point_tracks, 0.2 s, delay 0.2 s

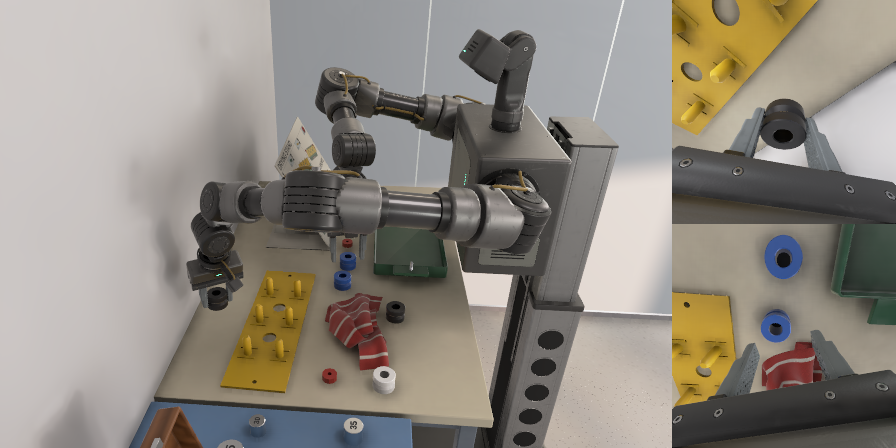R 30 80 1363, -1 87 49, 98 -8 16, 62. L -270 168 1205, -11 72 68, -90 21 -37, 45. Base. Camera 838, 0 -87 -49
0: (347.5, 213.0, 1.304)
1: (330.8, 255.8, 1.356)
2: (362.3, 252.8, 1.370)
10: (213.8, 261.5, 1.123)
11: (201.7, 301.0, 1.193)
12: (230.2, 293.4, 1.217)
base: (0.000, 0.000, 0.000)

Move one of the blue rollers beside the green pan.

0: (342.2, 213.3, 1.304)
1: (325.7, 256.1, 1.356)
2: (357.3, 253.1, 1.369)
10: (213.8, 261.5, 1.123)
11: (203.9, 300.4, 1.195)
12: (228.1, 293.9, 1.216)
